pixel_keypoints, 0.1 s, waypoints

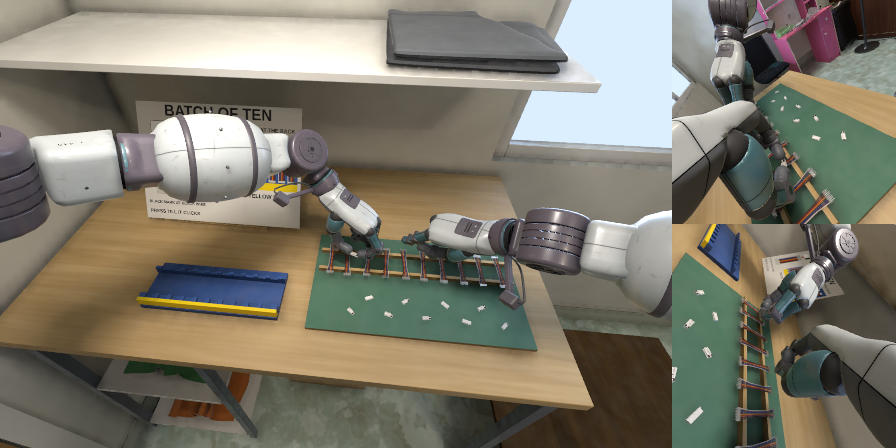R 227 58 706, 8 34 94, -81 -52 26, 0, tips 44 95 117, 39 131 153, 7 49 80. L 44 67 731, 5 75 66, -93 -20 30, 2, tips 24 -42 133, 27 -74 136, 9 -54 82. Base. Head 0 46. Camera 631, 0 -70 -72

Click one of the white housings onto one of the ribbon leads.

R611512500602542500595534500t500500500i501504497m500500500 L502456565501517552508519557t500497499i500503499m500500500 B500500500 E501500
